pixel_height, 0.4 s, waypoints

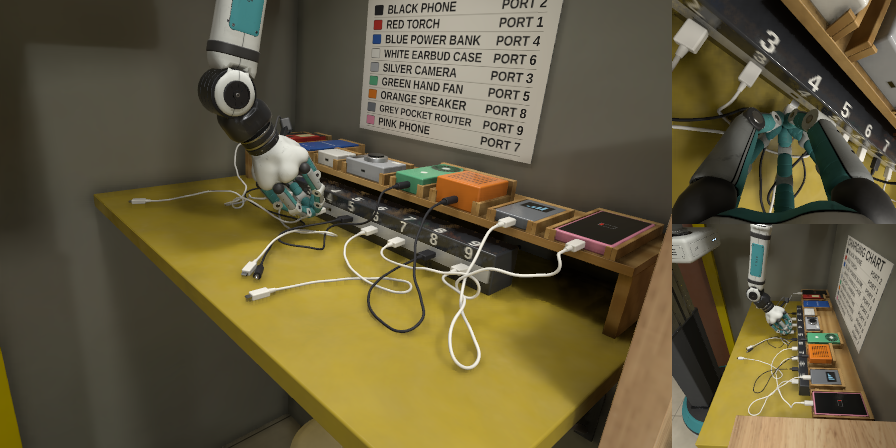R -34 258 808, 50 79 34, 43 11 -89, 6, tips 0 -11 147, 8 -2 144, 7 9 146, -6 10 146, -10 -4 146. Base. Camera 300, 2 34 94, 100 -5 0

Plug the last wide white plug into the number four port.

R310206040500499507494t500507496i494502497m494492495r504493495l508503495
